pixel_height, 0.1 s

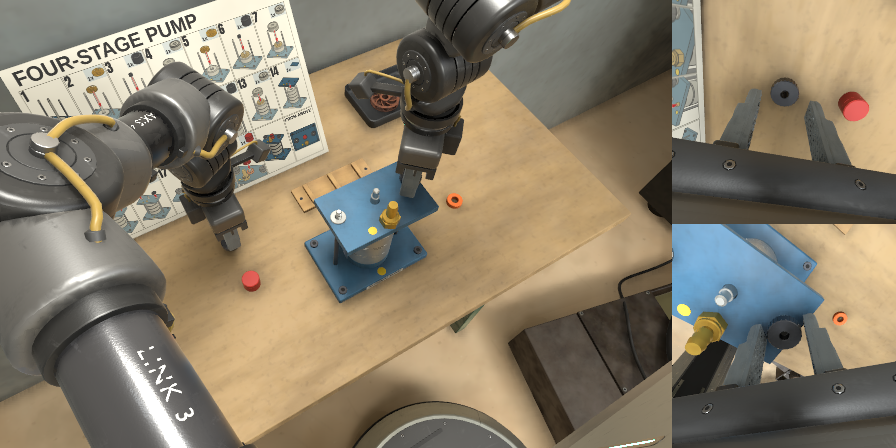R 120 557 393, 0 100 0, 22 0 98, 37. L -155 688 374, 0 100 0, 50 0 -87, 44. Camera 739, 2 87 49, 100 -3 0

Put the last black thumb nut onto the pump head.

R410175182500447500500 L225229052
